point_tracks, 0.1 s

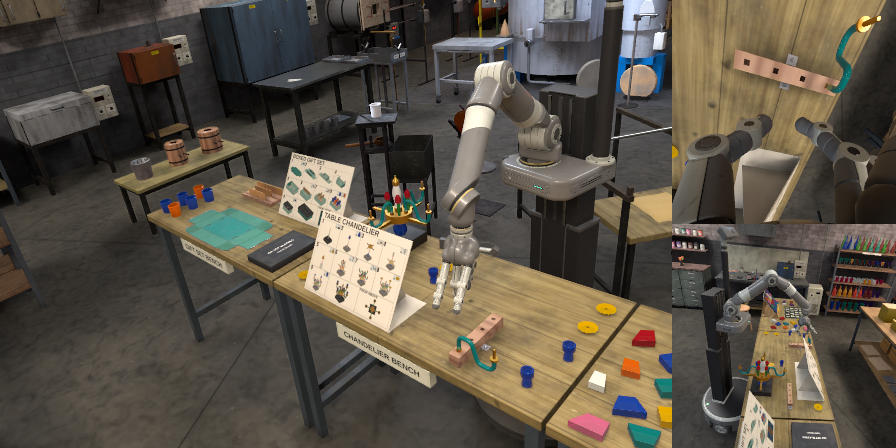R 367 185 1542, 12 90 42, -55 42 -73, 28, tips 0 -27 176, 30 125 156, 0 24 178, -30 123 159. Base. Camera 1958, -14 -88 -46
0: (461.2, 250.6, 1.491)
1: (465.2, 282.9, 1.560)
2: (459.0, 291.3, 1.525)
3: (0.000, -0.027, 0.176)
4: (0.030, 0.125, 0.156)
5: (0.000, 0.024, 0.178)
6: (-0.030, 0.123, 0.159)
base: (0.000, 0.000, 0.000)

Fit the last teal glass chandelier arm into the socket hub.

0: (462.6, 262.9, 1.458)
1: (466.5, 296.2, 1.524)
2: (458.8, 304.3, 1.491)
3: (0.000, -0.026, 0.176)
6: (-0.030, 0.125, 0.157)
